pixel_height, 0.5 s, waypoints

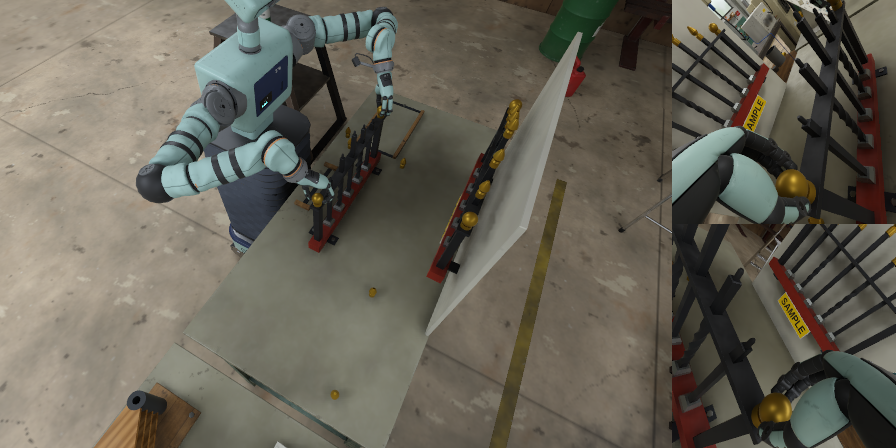R -23 762 579, -1 100 0, 100 1 -8, 25, tips 13 20 104, 21 58 105, 6 58 105. L 178 762 950, 1 100 1, -34 -1 94, 25, tips 13 -20 104, 21 -57 105, 5 -58 105. Base. Camera 1015, 3 84 54, 100 -4 0

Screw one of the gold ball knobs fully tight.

R317197253499615500486t502516496i499492498m500492497 L381108254500614501486t500484495i499509497m500508497 B500501500
